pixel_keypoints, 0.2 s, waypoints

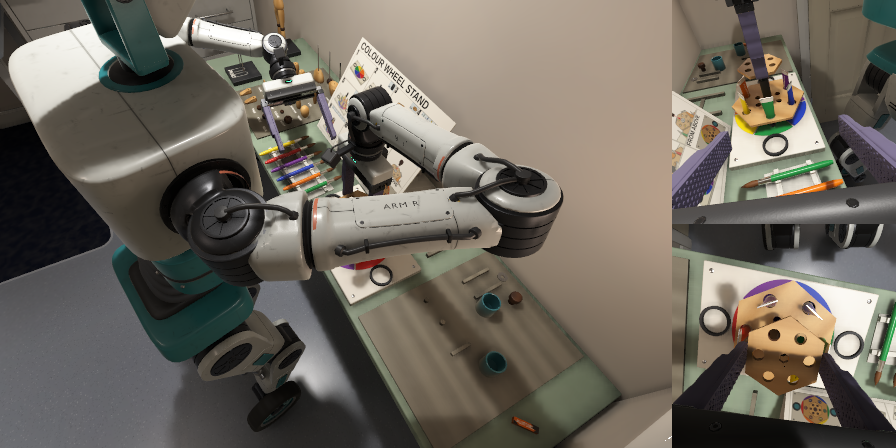R 51 -44 813, -3 58 82, -50 -72 49, 85. L -73 -212 910, 33 94 -8, -92 31 -24, 128. Base. Camera 787, 2 -58 -82

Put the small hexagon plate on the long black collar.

R526419511532495514511453507 L455311500 B500500500
